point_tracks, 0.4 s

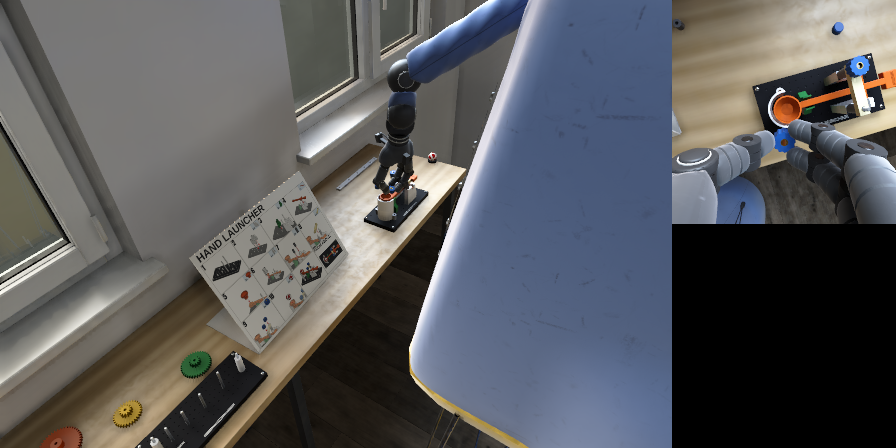R 172 -117 1397, -1 66 75, 82 -43 38, 12, tips 0 -21 177, 15 13 178, -15 14 178. Base. Camera 1701, -8 -78 -62
0: (394.8, 155.0, 1.307)
1: (386.7, 187.1, 1.391)
2: (394.6, 183.0, 1.403)
3: (0.000, -0.021, 0.177)
4: (0.015, 0.013, 0.178)
5: (-0.015, 0.014, 0.178)
base: (0.000, 0.000, 0.000)

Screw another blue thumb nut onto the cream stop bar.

0: (406.1, 134.5, 1.378)
1: (402.8, 169.1, 1.450)
2: (407.2, 166.7, 1.459)
3: (0.000, -0.011, 0.173)
4: (0.015, 0.006, 0.175)
5: (-0.015, 0.006, 0.175)
